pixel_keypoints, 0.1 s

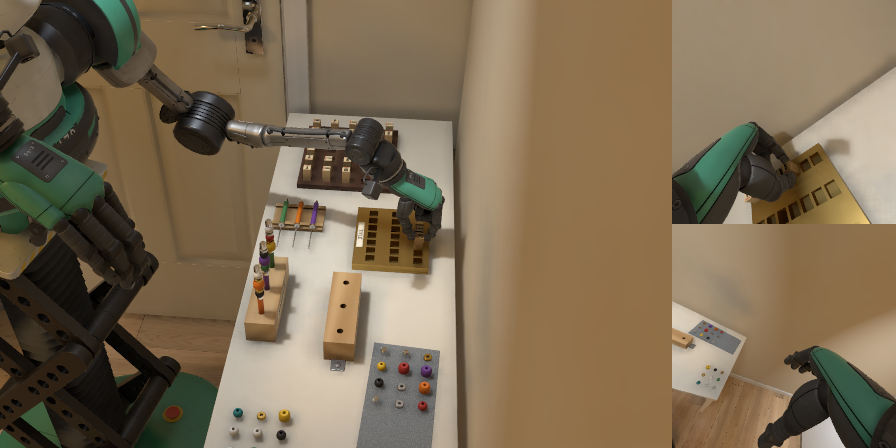R -253 25 812, 0 75 67, 95 21 -23, 96, tips 15 -12 123, 21 106 124, 4 106 125, -13 107 122, -28 104 102. L 154 19 1470, 1 75 66, -100 -5 8, 4, tips 15 -34 124, 15 -61 126, 7 -45 63, -11 -43 56, -22 -42 51. Base. Camera 1036, 0 -75 -66

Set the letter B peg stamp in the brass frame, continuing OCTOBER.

R226394500t500500500 L586440502573516502589517501t500501500i500498500m500500500r500500500l500500500 B500500500
